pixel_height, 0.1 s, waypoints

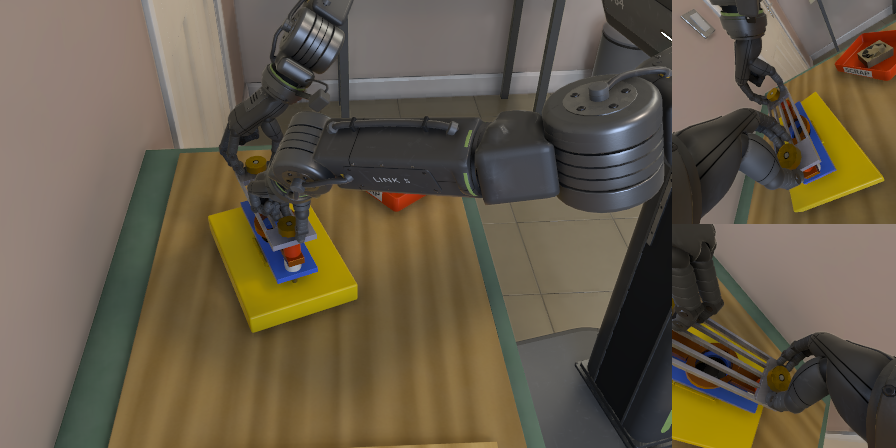R -135 604 823, 1 100 1, -98 1 -22, 38, tips 12 14 105, 21 65 106, 5 65 105, -9 35 49, -18 34 46. L -78 602 685, 0 100 0, 52 0 -86, 41, tips 13 -12 105, 20 -66 105, 5 -66 105, -9 -34 55, -18 -33 50. Base. Camera 757, -2 66 75, 100 3 0

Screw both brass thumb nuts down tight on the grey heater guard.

R256161154499425499501t501500500i500501500m500500500r500500504l500500502 L289221155500498500499t500500500i500500500m500500500l500500499 B500500500
